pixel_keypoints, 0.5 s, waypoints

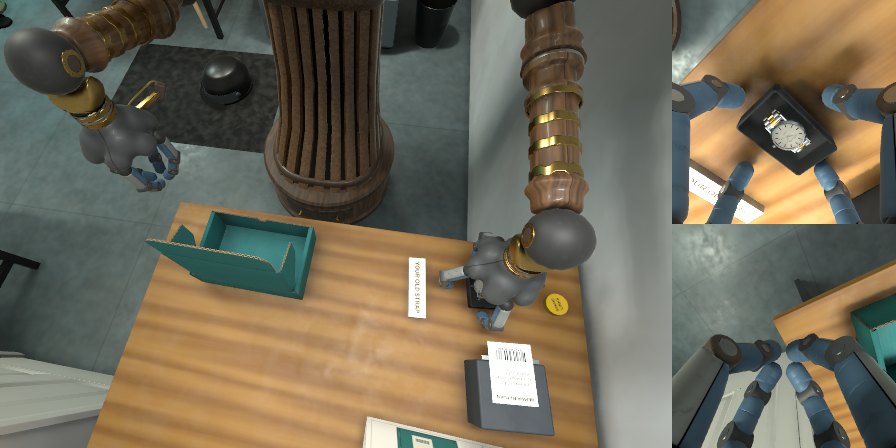R -375 -104 702, 4 39 92, 17 90 -39, 15, tips 0 -17 179, 17 0 179, 0 17 179, -17 0 179. L 304 129 702, 4 39 92, 100 5 -6, 106, tips 0 63 179, 63 0 178, 0 -63 179, -62 0 179. Base. Camera 1531, -4 -39 -92

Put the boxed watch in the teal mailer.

R288372500323417498323433502t500500500i500500501m500500500r499500500 L667568498675592498611587499t500500500i500500500m500500500r500500500 B500500500
